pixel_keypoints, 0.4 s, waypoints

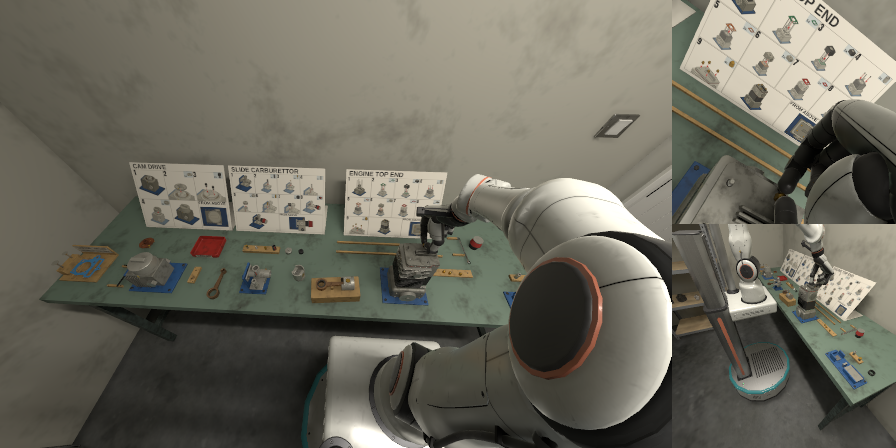R 292 71 732, -3 80 60, 9 -59 80, 0, tips 20 53 155, 26 77 157, 10 62 94, -14 58 84, -30 58 76. Base. Head 3 49. Camera 1634, 0 -65 -76

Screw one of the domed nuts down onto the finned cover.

R601489496587535501588530499t506519489i504482489m500501495r499501495l500501497 B500500500
